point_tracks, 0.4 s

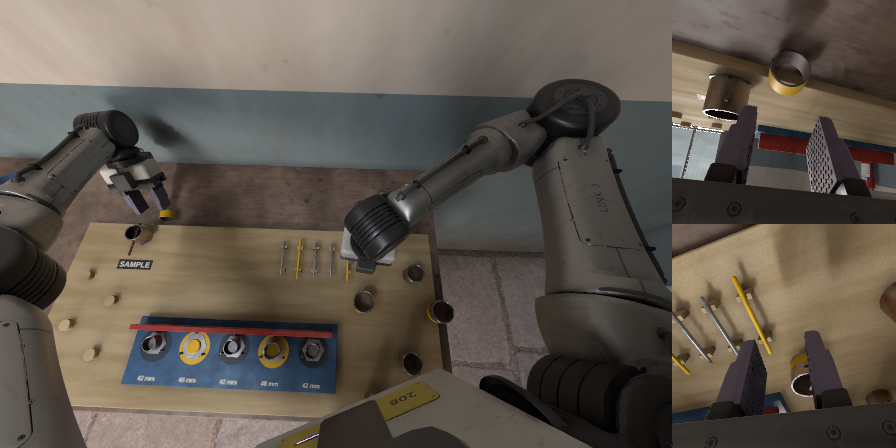R 60 68 498, 1 36 93, 99 15 -6, 35. L -451 -46 568, 11 85 52, 99 -16 5, 43. Base. Head -19 69. Camera 587, 0 -36 -93
0: (370.4, 237.8, 0.386)
1: (350.1, 252.8, 0.500)
2: (375.3, 256.8, 0.496)
10: (122.3, 155.3, 0.506)
11: (164.3, 202.2, 0.570)
12: (137.8, 206.2, 0.567)
base: (0.000, 0.000, 0.000)
head: (-0.331, 1.201)

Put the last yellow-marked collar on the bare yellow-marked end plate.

0: (370.3, 238.1, 0.387)
1: (350.1, 253.1, 0.500)
2: (375.3, 257.1, 0.497)
10: (126.7, 157.3, 0.516)
11: (167.0, 203.3, 0.580)
12: (140.8, 207.1, 0.576)
